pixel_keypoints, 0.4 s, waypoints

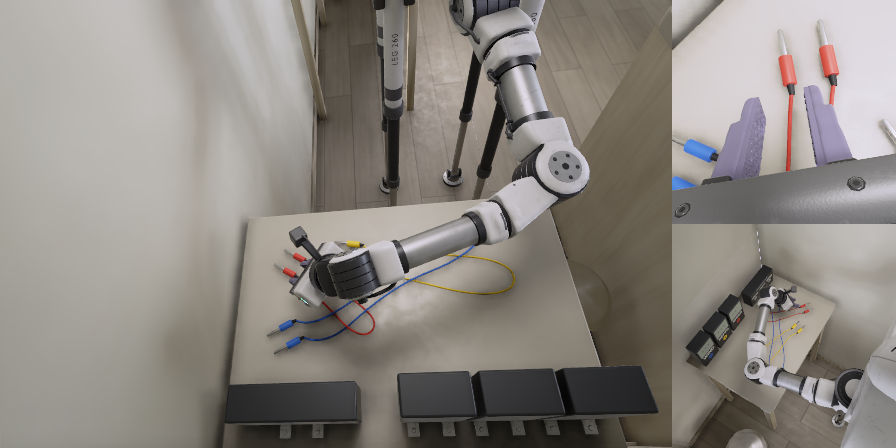R -71 101 782, -44 12 89, 52 -78 35, 30. Base. Camera 782, -14 -48 -87

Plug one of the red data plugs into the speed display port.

R475569584
